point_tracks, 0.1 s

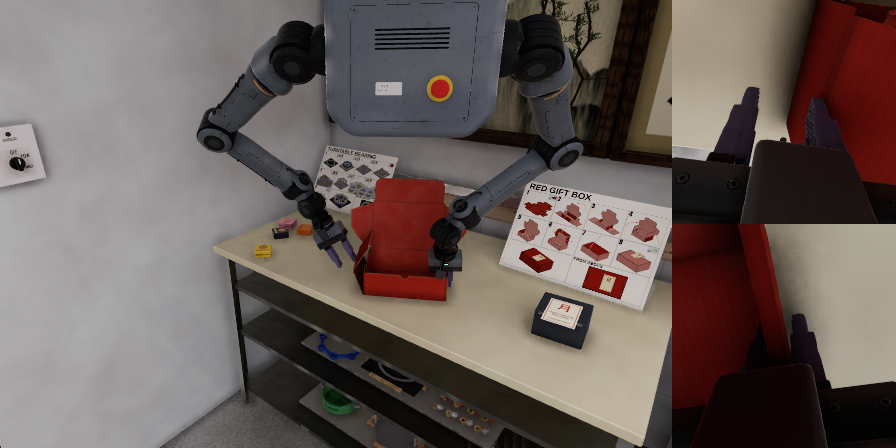R 339 178 1389, 15 73 67, 98 -1 -21, 16. L 32 114 1421, 51 82 25, 84 -42 -34, 43. Base. Camera 1533, -2 -92 -39
0: (444.3, 253.8, 1.309)
1: (437.8, 280.0, 1.393)
2: (449.7, 280.2, 1.385)
10: (325.6, 227.9, 1.391)
11: (353.5, 254.9, 1.410)
12: (336.6, 262.7, 1.432)
base: (0.000, 0.000, 0.000)

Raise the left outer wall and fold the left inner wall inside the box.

0: (443.4, 258.0, 1.311)
1: (438.9, 283.0, 1.397)
2: (449.8, 283.0, 1.389)
10: (331.4, 226.1, 1.385)
11: (360.2, 252.7, 1.402)
12: (343.3, 261.0, 1.424)
